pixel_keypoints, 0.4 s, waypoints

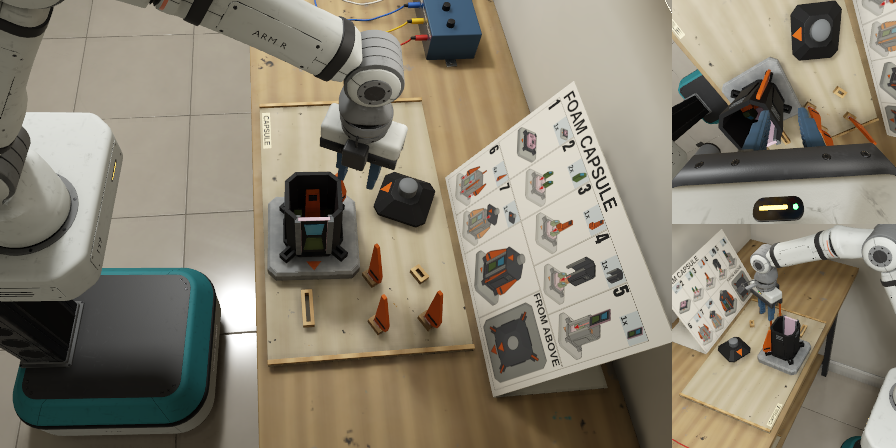R 33 -74 859, -5 49 87, 94 32 -13, 35. Base. Camera 911, 4 -48 -87

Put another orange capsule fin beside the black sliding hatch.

R552423470523498463558483484 B500500500
